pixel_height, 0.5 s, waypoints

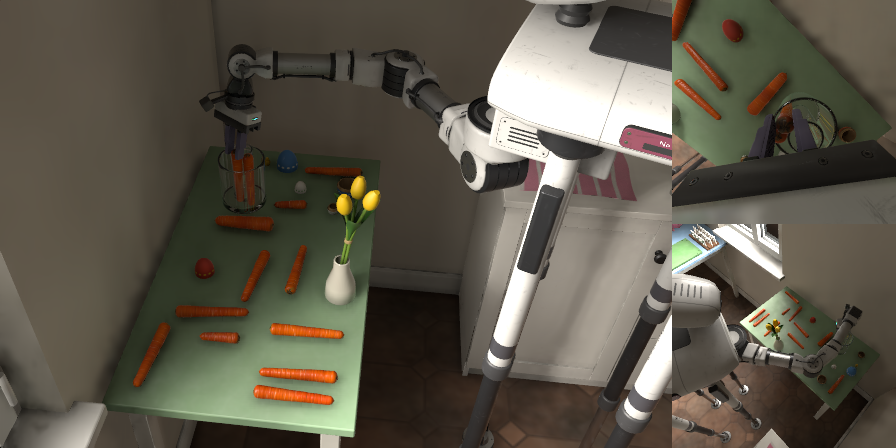R -219 969 1343, -13 98 -18, -76 2 65, 24. Base. Camera 1161, 2 67 75, 100 -3 0

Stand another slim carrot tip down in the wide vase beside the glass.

R234155177500500500515
